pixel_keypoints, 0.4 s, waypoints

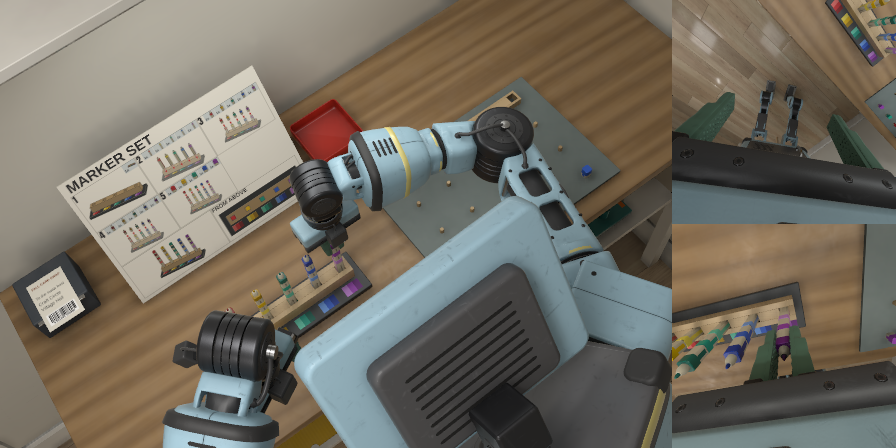R -6 38 1499, 12 45 88, 82 -55 16, 15. L -83 228 1095, 13 45 88, 44 -82 36, 110. Base. Camera 1481, -13 -46 -88

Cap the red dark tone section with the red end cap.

R487485501484542500508518502 L417715500
